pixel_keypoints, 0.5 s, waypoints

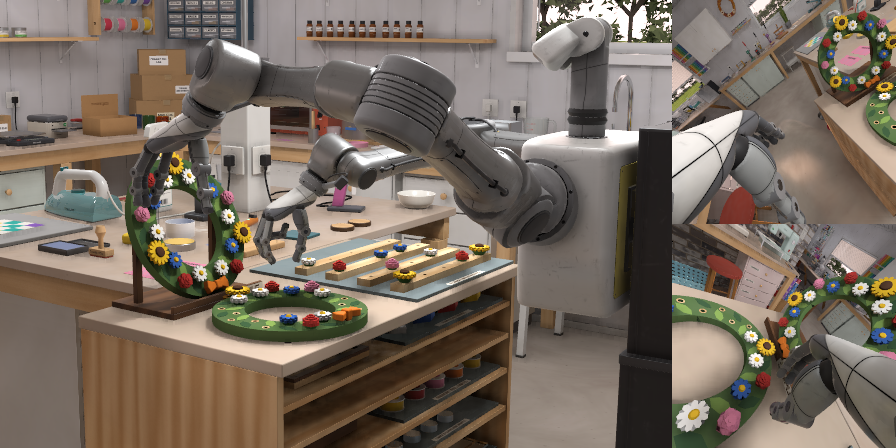R -107 66 2148, -1 98 19, -97 3 -22, 35, tips 14 25 134, 26 77 135, 7 77 135, -11 43 71. L -242 -35 1616, 0 98 19, 84 11 -53, 104, tips 9 10 133, 25 -112 135, 6 -113 135, -11 -113 131. Base. Camera 1421, 1 -98 -19

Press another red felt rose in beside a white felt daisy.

R503452576515530572492531578t500500500i500500500m500499500r500500500 L343349500376470500316459500 B500500500
